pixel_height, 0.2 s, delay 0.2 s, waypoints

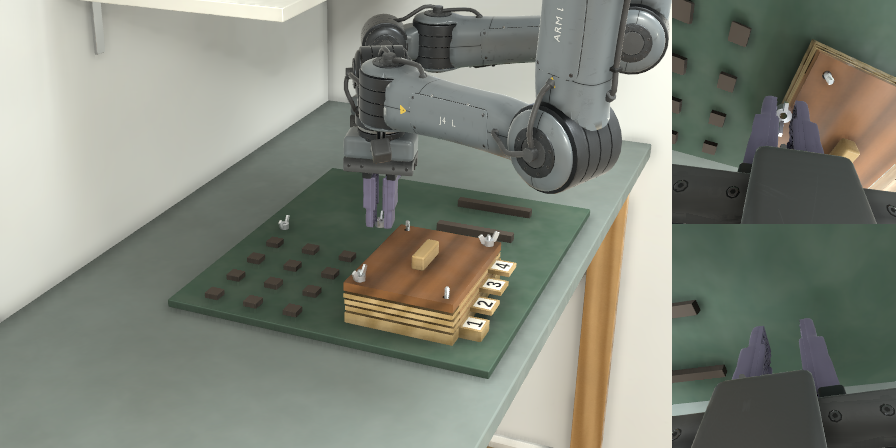R 70 649 1640, 1 100 1, -92 0 38, 28. L 57 634 1427, 0 100 1, 98 0 -22, 14. Base. Camera 737, 0 41 91, 100 1 0

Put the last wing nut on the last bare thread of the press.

R322186073499495500500 L411228123499489501494 B500500500
